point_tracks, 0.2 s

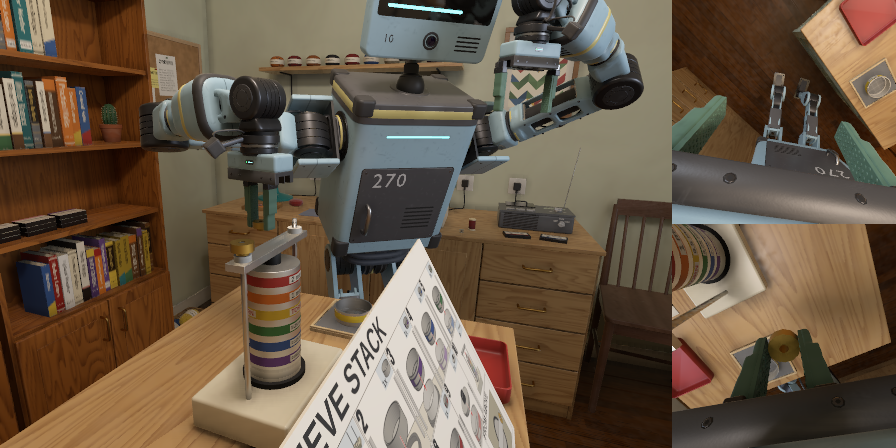R -133 -5 723, -2 97 25, -84 -16 53, 29. L 389 -245 846, -2 97 25, -95 6 -29, 110. Base. Camera 421, 2 -97 -25
0: (258.5, 152.3, 0.693)
1: (270.3, 222.6, 0.710)
2: (250.2, 218.4, 0.736)
10: (529.9, 43.1, 0.816)
11: (495.8, 104.3, 0.827)
12: (547.0, 106.0, 0.865)
base: (0.000, 0.000, 0.000)

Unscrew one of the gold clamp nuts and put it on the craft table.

0: (255.3, 166.4, 0.715)
1: (261.2, 234.3, 0.731)
2: (253.2, 229.8, 0.759)
